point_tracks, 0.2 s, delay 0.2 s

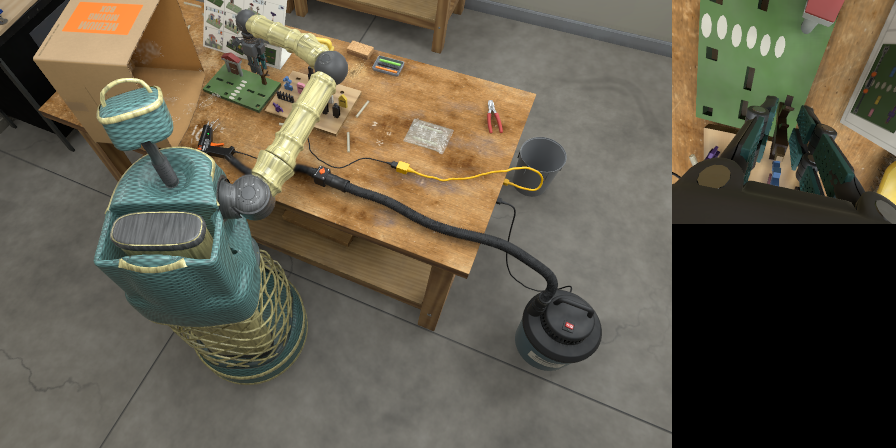R -332 -673 2152, 7 50 86, 48 -77 42, 26. Base. Camera 2486, -6 -50 -86
0: (251.9, 43.4, 2.049)
1: (254.8, 69.5, 2.143)
2: (260.6, 62.6, 2.162)
base: (0.000, 0.000, 0.000)

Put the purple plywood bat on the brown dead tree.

0: (251.2, 40.8, 2.038)
1: (254.2, 67.2, 2.132)
2: (260.0, 60.3, 2.151)
